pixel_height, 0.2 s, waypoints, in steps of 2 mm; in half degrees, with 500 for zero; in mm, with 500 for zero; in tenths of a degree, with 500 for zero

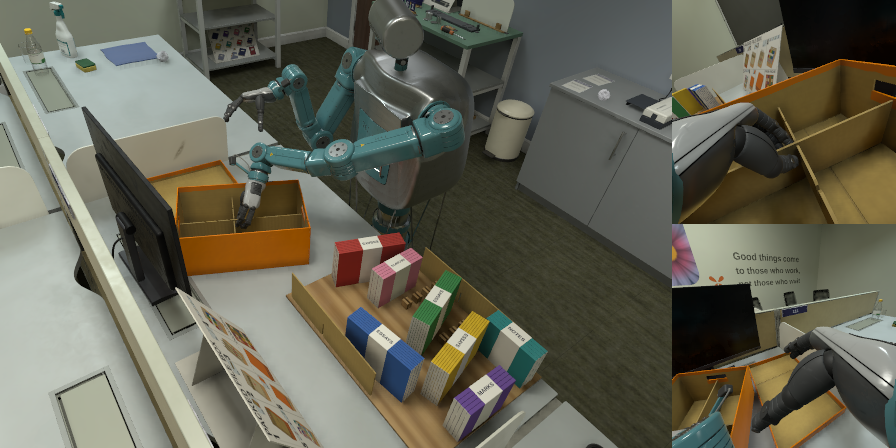R -243 800 1410, -27 70 -66, -96 -12 26, 96, tips 15 -12 123, 21 106 124, 4 106 125. L -234 1018 1176, -39 90 -19, -25 10 96, 11, tips 15 -34 124, 21 -60 126, 4 -60 125. Base. Camera 1862, 4 65 76, 100 -7 0

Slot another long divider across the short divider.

Rt500500500i500500500m500500500 L238215433500500500501t500500500i500501500m500501500 B500500500
